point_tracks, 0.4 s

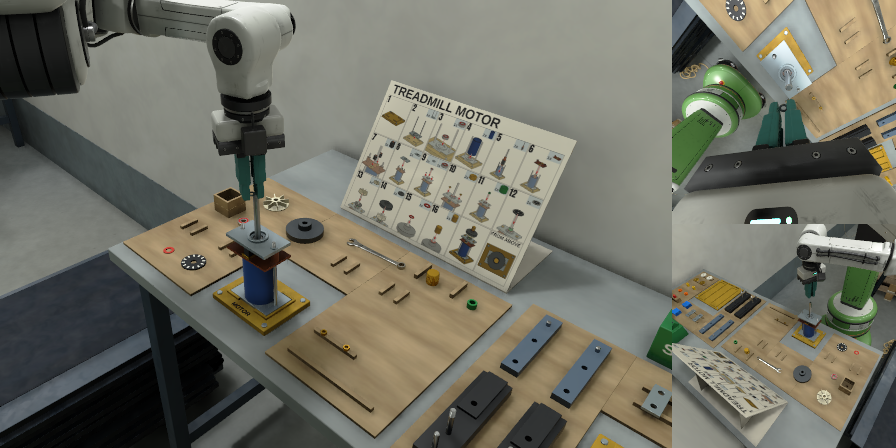R -128 -54 884, -3 83 55, 94 -17 30, 10. Base. Camera 686, 3 -84 -55
0: (246.2, 113.5, 0.818)
1: (240.7, 189.1, 0.879)
2: (260.4, 186.1, 0.888)
base: (0.000, 0.000, 0.000)

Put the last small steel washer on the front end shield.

0: (236.4, 111.0, 0.867)
1: (234.1, 184.4, 0.925)
2: (247.8, 178.7, 0.942)
